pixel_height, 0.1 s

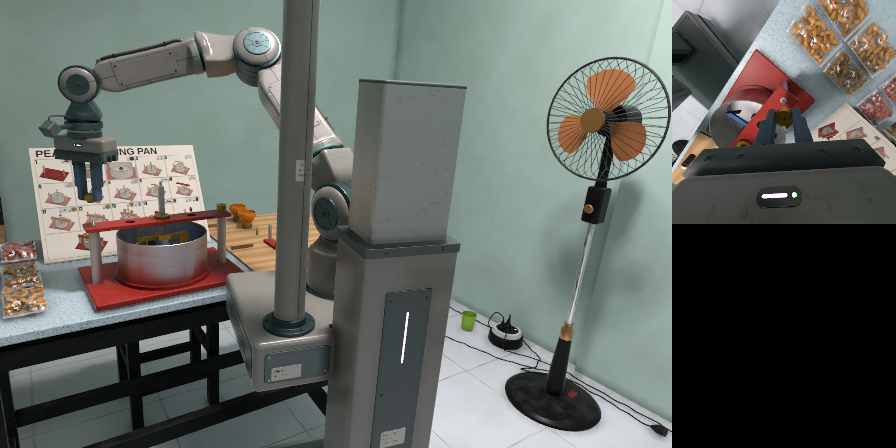R -500 269 986, 0 100 1, -99 0 17, 22. Base. Camera 489, 2 29 96, 100 -7 0

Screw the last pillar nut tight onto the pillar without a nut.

R090199209500500500478 B500500500
